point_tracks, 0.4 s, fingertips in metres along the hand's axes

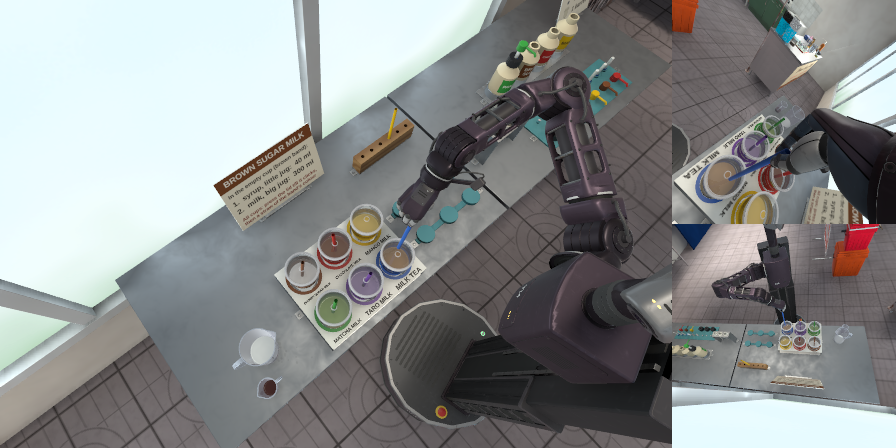R 176 -7 883, -2 38 92, -65 70 -30, 0, tips 13 32 105, 13 47 106, 6 37 56, -8 35 50, -18 34 46. Base. Camera 1186, 2 -38 -93
0: (424.5, 196.5, 0.772)
1: (414.7, 216.8, 0.886)
2: (409.5, 222.9, 0.880)
3 thumb: (0.013, 0.032, 0.105)
4 index: (0.013, 0.047, 0.106)
5 middle: (0.006, 0.037, 0.056)
6 ring: (-0.008, 0.035, 0.050)
7 little: (-0.018, 0.034, 0.046)
base: (0.000, 0.000, 0.000)

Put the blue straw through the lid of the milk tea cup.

0: (423.2, 205.1, 0.780)
1: (413.7, 224.0, 0.894)
2: (408.5, 230.2, 0.888)
3 thumb: (0.014, 0.040, 0.103)
4 index: (0.015, 0.039, 0.104)
5 middle: (0.006, 0.036, 0.056)
6 ring: (-0.008, 0.034, 0.051)
